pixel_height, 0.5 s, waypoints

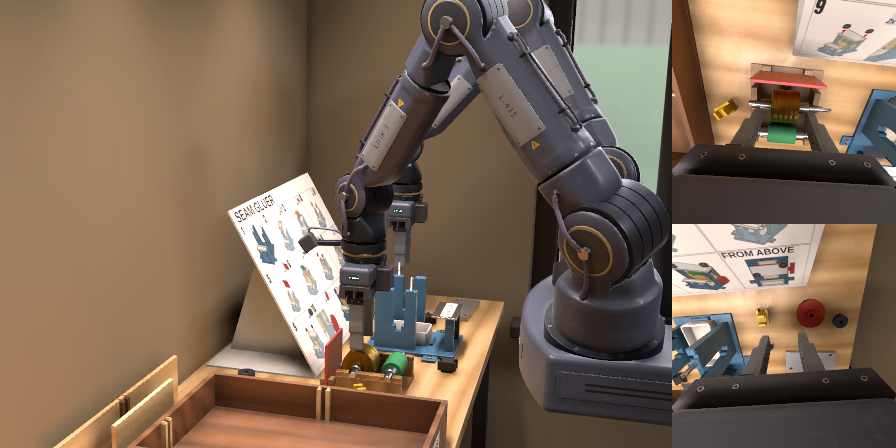R 135 439 1720, 0 100 0, 26 0 97, 36. L 47 467 1350, 0 100 0, 26 0 97, 56. Base. Camera 552, 0 21 98, 100 -2 0

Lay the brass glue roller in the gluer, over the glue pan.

R401258113 L361347063500502501500 B500500500
